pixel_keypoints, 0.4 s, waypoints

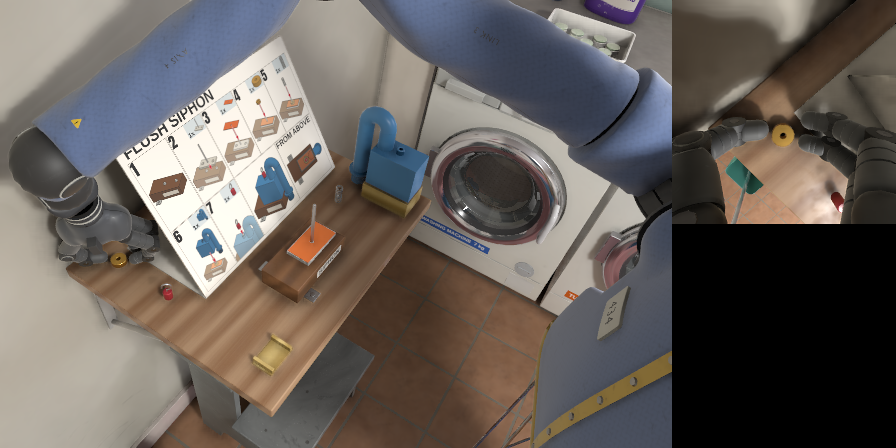R -394 58 1002, -5 44 90, 97 -18 14, 36, tips 0 -30 158, 15 28 160, -15 29 160. Camera 828, 8 -66 -75

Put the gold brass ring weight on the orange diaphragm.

R263504501276549503294545500t500512501i500488500m500488500
